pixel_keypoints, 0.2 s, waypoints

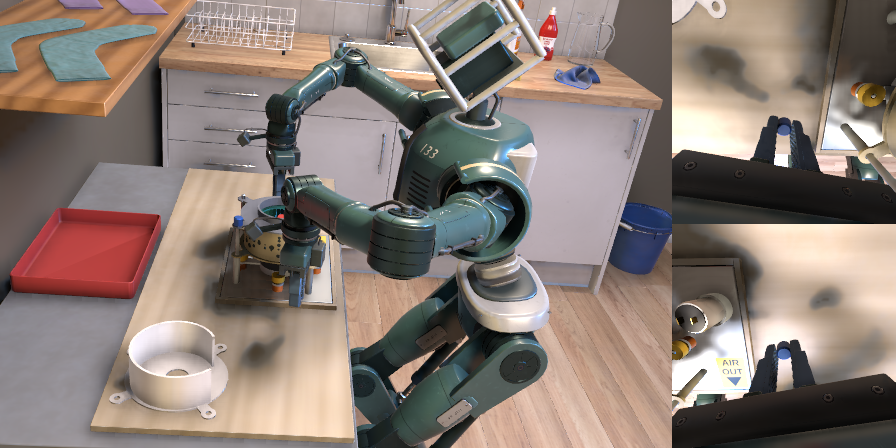R -136 -70 1681, -8 89 45, -25 -46 85, 17. L -73 133 1317, -8 89 45, 17 -43 89, 17. Base. Camera 800, 9 -89 -45

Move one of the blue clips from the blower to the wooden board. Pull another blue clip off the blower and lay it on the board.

R445409516443481519441475511 L462549509459628503457637514 B500500500
